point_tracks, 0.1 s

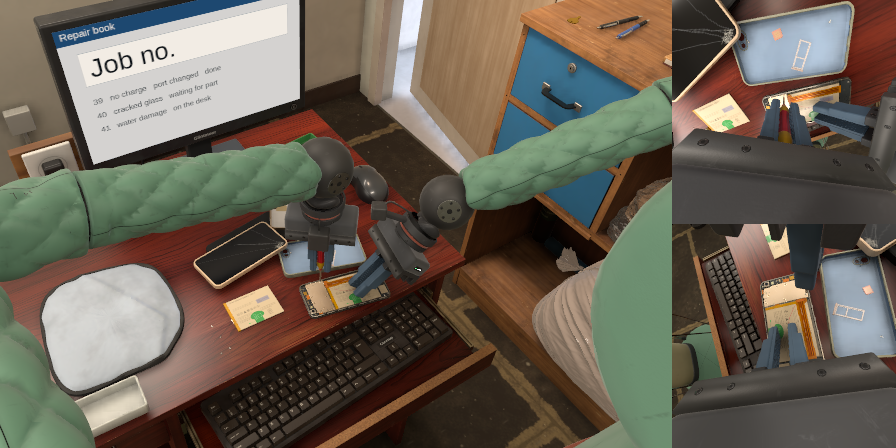R 40 105 1028, -66 67 34, -36 -67 65, 13. L -26 65 1013, -4 70 71, 99 10 -5, 13. Base. Camera 824, 4 -70 -71
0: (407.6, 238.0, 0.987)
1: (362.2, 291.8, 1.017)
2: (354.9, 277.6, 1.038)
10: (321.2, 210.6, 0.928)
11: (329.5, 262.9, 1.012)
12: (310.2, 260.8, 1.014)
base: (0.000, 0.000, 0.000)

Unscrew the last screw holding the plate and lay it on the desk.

0: (407.0, 240.6, 0.990)
1: (362.3, 294.5, 1.020)
2: (354.9, 280.2, 1.042)
10: (321.1, 212.7, 0.931)
11: (325.0, 261.8, 1.019)
12: (313.9, 264.8, 1.013)
